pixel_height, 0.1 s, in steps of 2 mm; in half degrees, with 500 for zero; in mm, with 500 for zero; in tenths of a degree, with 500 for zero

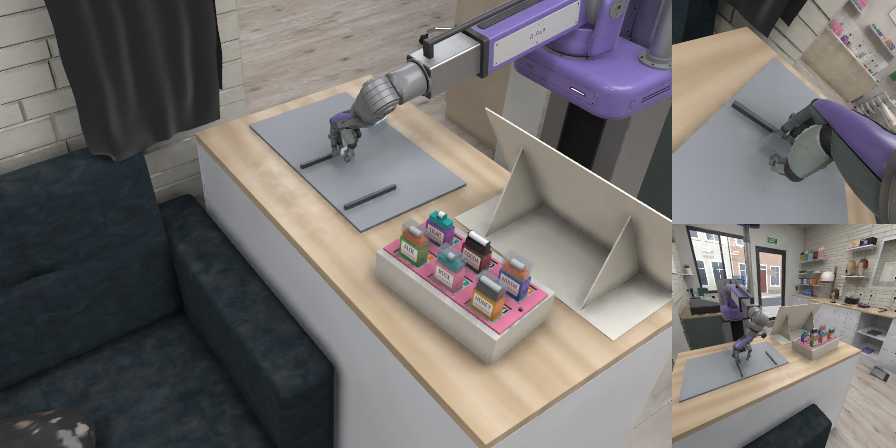R 24 950 1354, -1 100 -1, -52 0 86, 25, tips 15 28 122, 24 69 123, 6 68 123, -8 31 78, -18 32 70. Base. Camera 1869, 1 65 76, 100 -1 0

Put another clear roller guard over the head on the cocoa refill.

R342151460500500500482t500505500i500495500m500494500r500499499l500500500 B500500500
